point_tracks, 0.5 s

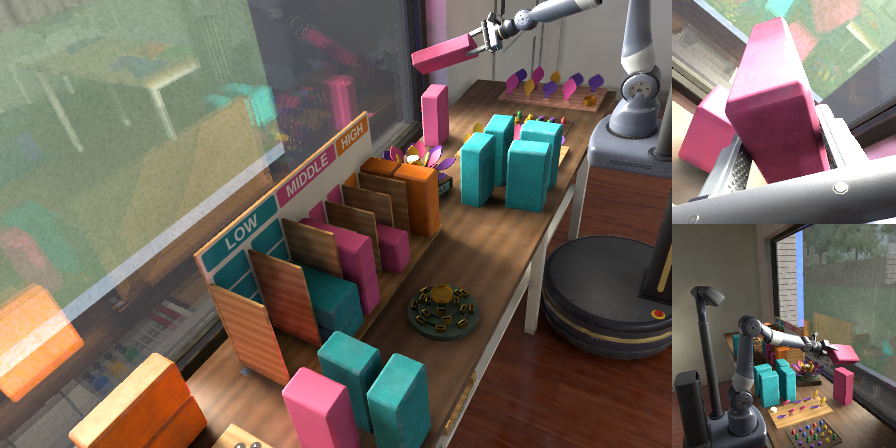R 499 -674 1916, -74 17 65, -13 -98 12, 54. Base. Camera 1094, -16 -79 -60
0: (497.3, 31.2, 1.838)
1: (468.7, 53.9, 1.912)
2: (465.6, 35.3, 1.920)
base: (0.000, 0.000, 0.000)

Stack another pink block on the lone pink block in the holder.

0: (500.1, 37.2, 1.808)
1: (468.7, 57.4, 1.873)
2: (467.4, 39.3, 1.886)
